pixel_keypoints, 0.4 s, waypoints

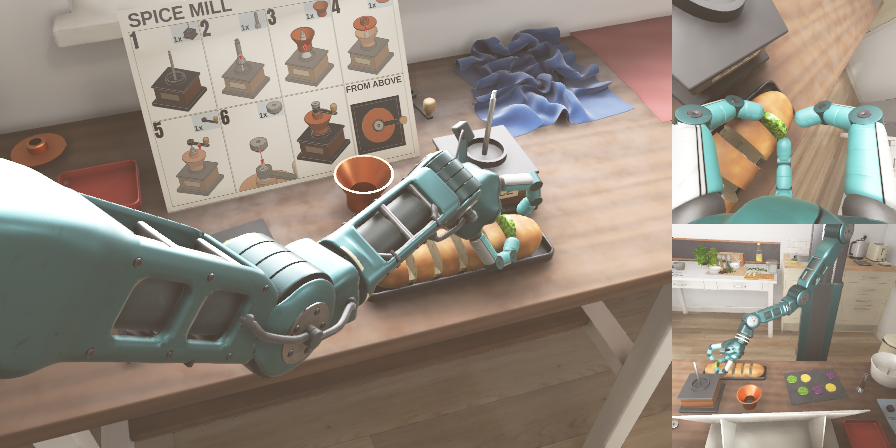R 245 -2 877, 74 25 62, 54 34 -77, 42, tips 0 -34 138, 20 11 134, -27 16 138. Base. Camera 681, -3 -71 -70

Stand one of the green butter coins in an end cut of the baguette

R623458498658481504699508492t500497506i509506505m494504507 B499500501
